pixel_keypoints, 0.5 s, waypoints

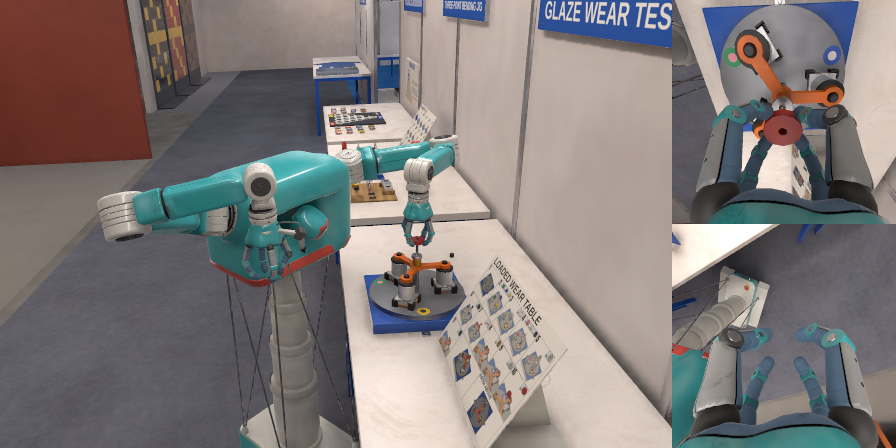R -151 108 1225, 4 92 39, -92 19 -35, 38, tips 0 -26 123, 26 0 123, 0 26 123, -25 0 123. L 242 48 1619, 5 91 41, 70 -32 64, 34, tips 0 23 122, 24 0 122, 0 -25 122, -24 0 122. Base. Camera 897, -4 -92 -38

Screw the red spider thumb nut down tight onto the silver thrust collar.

R427497500443567499421575501t500501500i500500500m500500500r500500500 L581472503585525500577532506t500484492i475501487m498527485r524501487 B500500500
